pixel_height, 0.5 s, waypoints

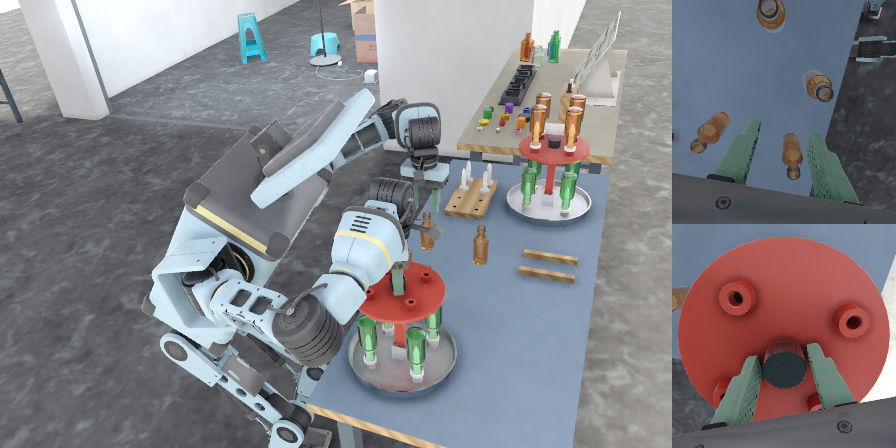R 50 765 939, 1 100 -1, -4 0 -100, 44. L 148 775 1246, 0 100 0, -87 0 49, 44. Base. Camera 995, -6 54 84, 99 11 0

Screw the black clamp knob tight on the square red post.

R397280230499402501500 L424205220500500500500 B500500500
